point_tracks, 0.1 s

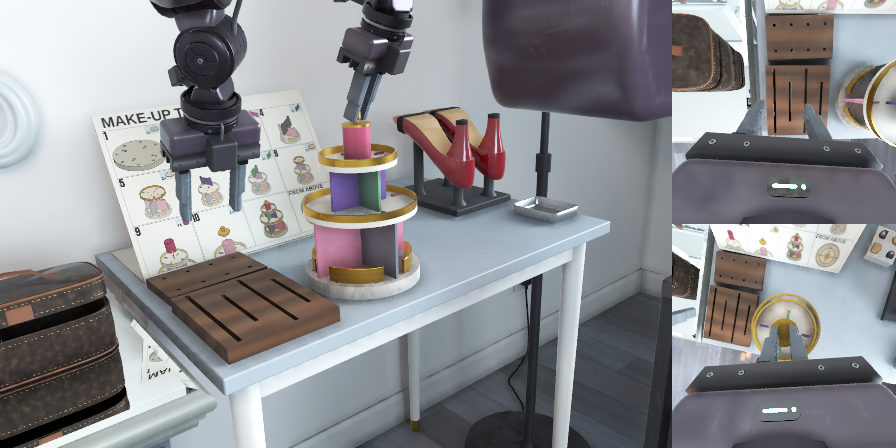R 31 -167 883, -27 81 53, 61 -28 74, 14. L -163 -25 776, -12 81 58, 86 -21 47, 56. Base. Camera 389, -6 -95 -32
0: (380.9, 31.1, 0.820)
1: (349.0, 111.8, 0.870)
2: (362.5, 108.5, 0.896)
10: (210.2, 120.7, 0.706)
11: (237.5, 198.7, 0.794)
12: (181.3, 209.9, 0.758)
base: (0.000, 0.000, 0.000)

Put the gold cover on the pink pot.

0: (380.9, 31.6, 0.820)
1: (344.4, 113.4, 0.862)
2: (366.5, 108.0, 0.904)
10: (210.1, 120.6, 0.706)
11: (237.4, 198.7, 0.794)
12: (181.2, 209.9, 0.758)
